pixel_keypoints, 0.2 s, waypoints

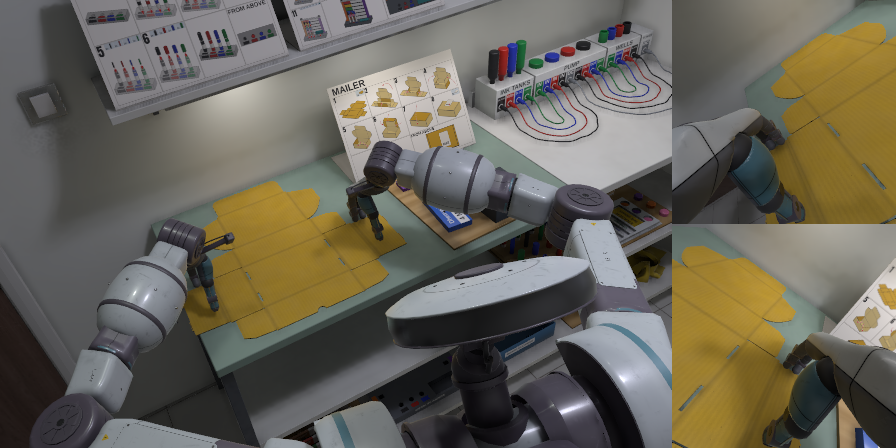R 86 1 1618, 18 83 53, -43 -42 80, 101, tips 22 -2 153, 30 119 155, 6 120 155. L -319 166 1491, 18 84 52, 42 41 -81, 101, tips 21 2 153, 30 -118 154, 6 -120 154. Base. Camera 1879, -11 -76 -64

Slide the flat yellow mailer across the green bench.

R532456481550527482529501479t500500500i500499500m500497500 L361554484383630485371596482t500500500i500500501m500503502 B500500500
